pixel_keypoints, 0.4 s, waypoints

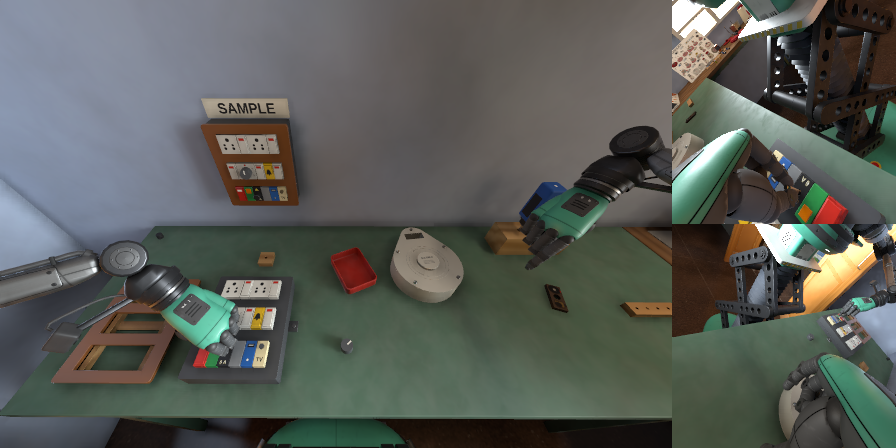R 421 66 457, 2 73 68, -86 36 -36, 43, tips 15 7 125, 15 87 125, 7 44 74, -10 40 66, -22 39 59. L -216 230 417, 0 72 69, -91 -29 30, 0, tips 15 -38 125, 16 -55 126, 7 -45 67, -10 -42 59, -22 -41 54. Base. Head 0 38. Camera 538, 0 -72 -69

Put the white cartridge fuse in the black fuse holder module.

R747479500711538498696555503t500500500i500500500m500500500r500501499l500500500 L357644509t502493498i501507498m500500500r500501500l500500500 B500500500
